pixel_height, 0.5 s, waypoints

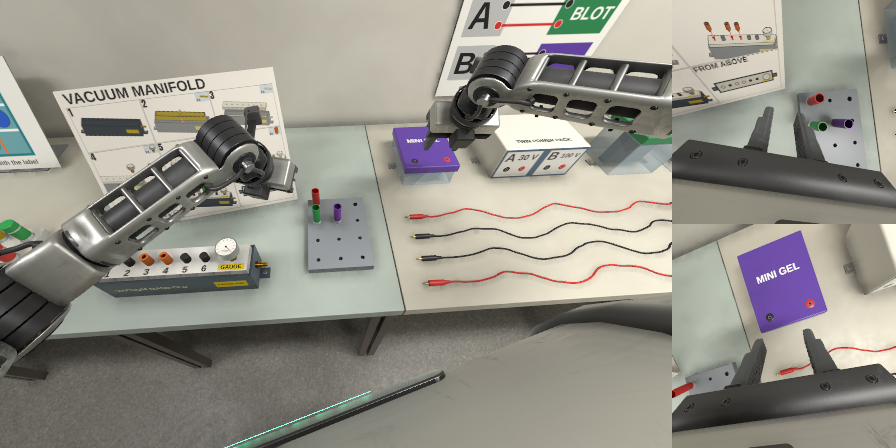R 227 373 482, 2 89 46, 100 0 -4, 50. L -117 409 395, 11 86 50, 97 1 -23, 28. Base. Head -18 54. Camera 538, 0 81 59, 100 0 0

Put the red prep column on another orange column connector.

R441143165 L314183097500516499500 B500500500
